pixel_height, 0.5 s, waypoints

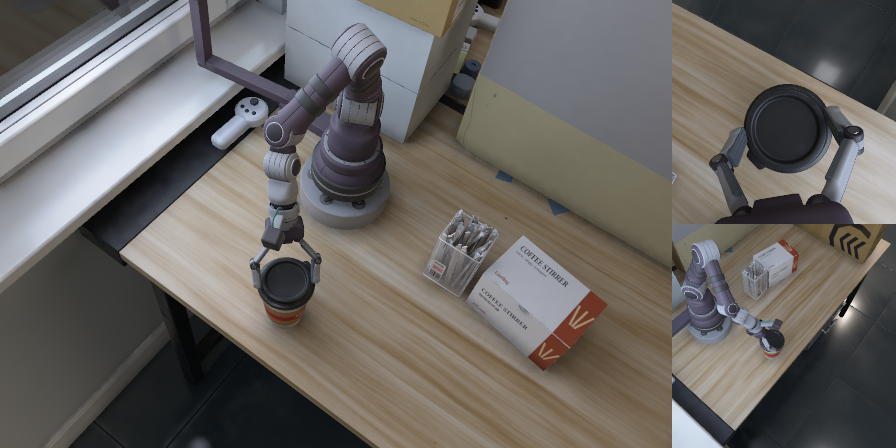R 3 837 428, 8 86 -50, -99 1 -14, 76. Camera 965, 8 84 54, 100 -9 0

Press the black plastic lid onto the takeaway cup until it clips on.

R285280124500500500484
